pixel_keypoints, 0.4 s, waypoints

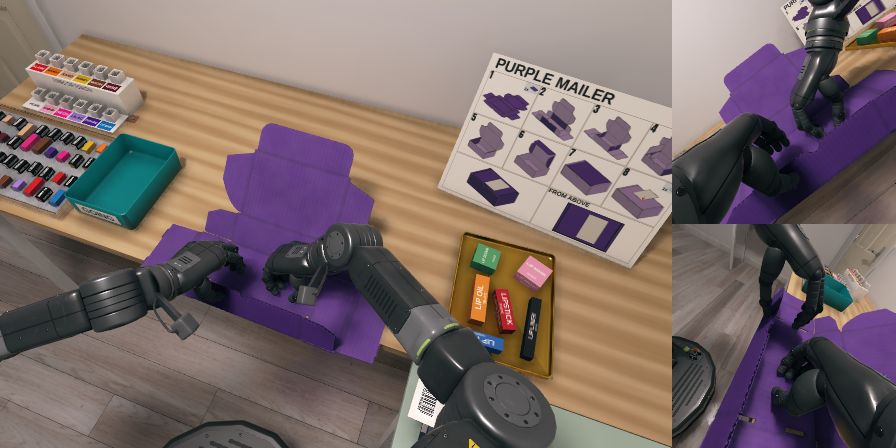R -96 130 802, -12 68 72, -87 -42 25, 19, tips 16 30 124, 21 65 125, 4 64 123, -12 65 120, -28 70 109. L -195 103 765, 21 42 88, -50 82 -27, 40, tips 14 -17 125, 21 -73 126, 4 -72 125, -12 -73 122, -28 -75 109. Base. Camera 754, 2 -56 -83

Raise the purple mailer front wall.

R452548514460617509440601511t499498500i500501500m500503502r499504502l500501500 L361538520384593517399561513t503487498i500500500m500499500r500500500l500500500 B500500500
